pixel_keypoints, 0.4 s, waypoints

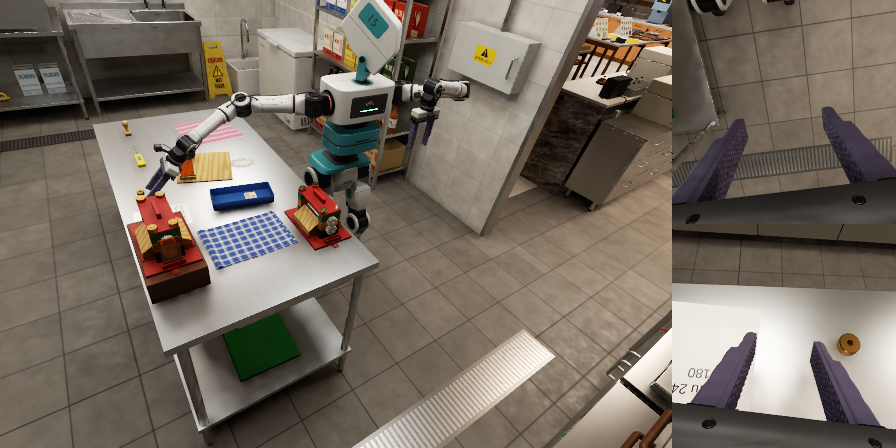R -771 -135 1523, -67 71 22, -42 -61 67, 58. L 369 -364 1667, -10 77 63, 83 -28 48, 80. Base. Camera 1005, 10 -77 -63

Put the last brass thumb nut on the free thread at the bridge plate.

R331418499315458500314443500 L586342500587376500571382500 B488500500
